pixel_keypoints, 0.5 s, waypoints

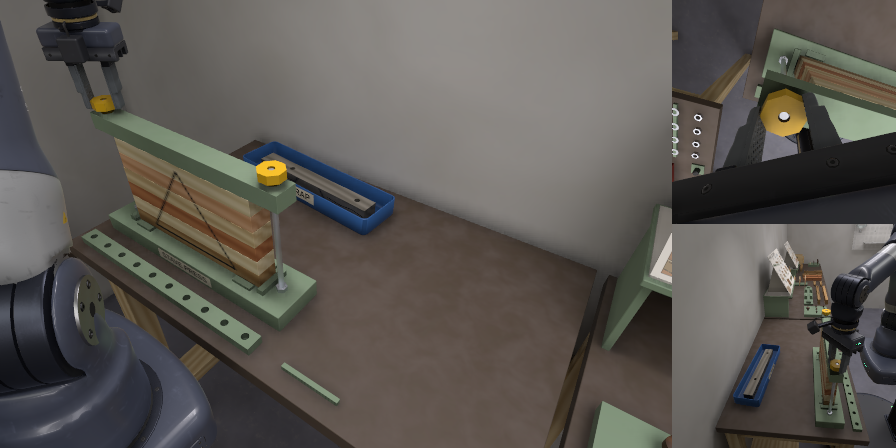R -398 -212 728, -1 78 63, 100 1 0, 38. Base. Camera 1363, 2 -78 -62

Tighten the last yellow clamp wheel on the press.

R243204499257314506281318493 B500500500
